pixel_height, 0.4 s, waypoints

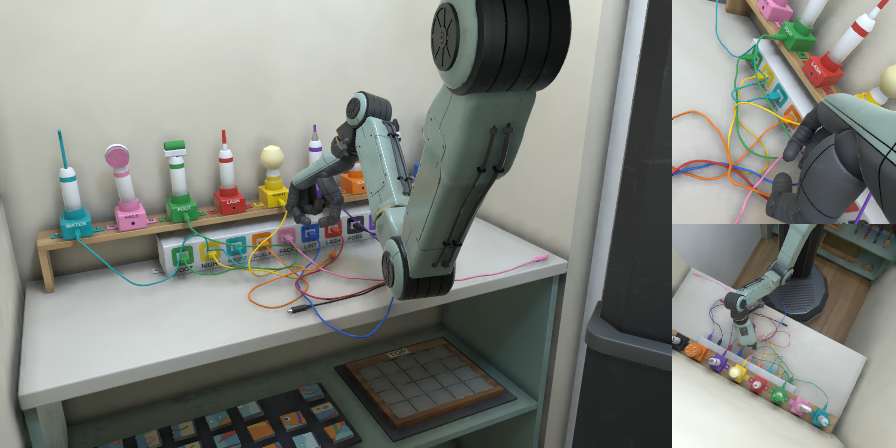R -49 430 1141, 3 99 -11, -86 8 50, 7, tips 22 38 129, 24 75 130, 8 52 90, -13 49 80. Base. Camera 533, -1 35 94, 100 2 0

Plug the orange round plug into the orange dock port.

R318254047505476508499t500500500i500501500m500500499r500500500 B500500500
